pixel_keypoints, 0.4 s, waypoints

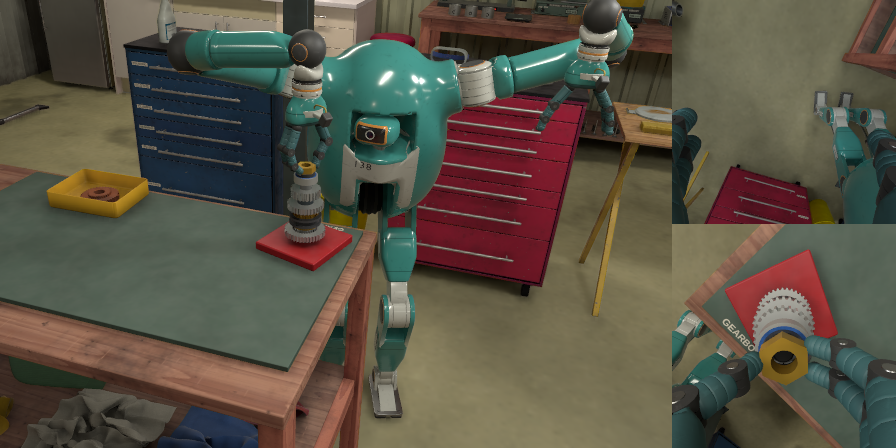R -63 -125 1250, -3 88 47, -80 26 -54, 30, tips 0 -24 145, 12 23 146, -12 23 146. L 528 -217 1326, -4 87 48, -100 -3 -2, 126, tips 0 75 145, 12 -74 147, -12 -74 147. Base. Camera 698, 4 -88 -48

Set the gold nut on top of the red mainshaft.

R470327501480405502458414499t500496500i500504500m500504500 L749272500 B500500500
